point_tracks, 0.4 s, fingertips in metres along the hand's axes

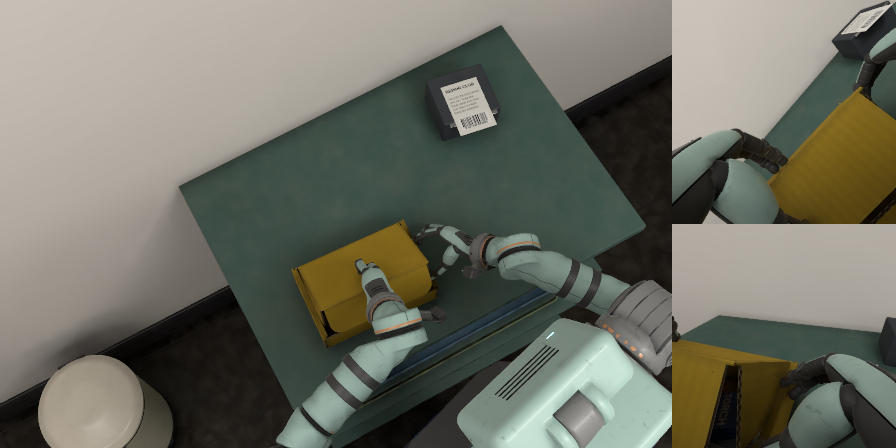R 169 66 1696, -58 52 62, -36 -85 38, 63, tips 17 5 106, 20 82 106, 3 79 105. L 70 118 1624, -1 23 97, 41 89 -20, 63, tips 13 -5 105, 18 -80 106, 4 -82 106. Base. Camera 2469, -5 -36 -93
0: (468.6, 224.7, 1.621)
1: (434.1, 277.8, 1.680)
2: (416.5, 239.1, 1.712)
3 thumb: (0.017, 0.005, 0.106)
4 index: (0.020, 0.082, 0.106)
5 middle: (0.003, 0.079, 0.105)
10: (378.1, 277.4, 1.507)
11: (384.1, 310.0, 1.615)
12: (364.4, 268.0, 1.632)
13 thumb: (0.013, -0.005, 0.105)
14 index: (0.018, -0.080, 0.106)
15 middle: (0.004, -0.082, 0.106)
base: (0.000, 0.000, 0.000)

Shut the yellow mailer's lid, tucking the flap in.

0: (467.5, 225.4, 1.625)
1: (434.7, 280.5, 1.682)
2: (415.4, 239.1, 1.717)
3 thumb: (0.013, -0.002, 0.105)
4 index: (0.018, 0.081, 0.106)
5 middle: (0.003, 0.082, 0.105)
10: (379.3, 282.8, 1.515)
11: (380.3, 304.2, 1.630)
12: (365.8, 272.2, 1.637)
13 thumb: (0.013, -0.012, 0.105)
14 index: (0.018, -0.076, 0.106)
15 middle: (0.004, -0.079, 0.105)
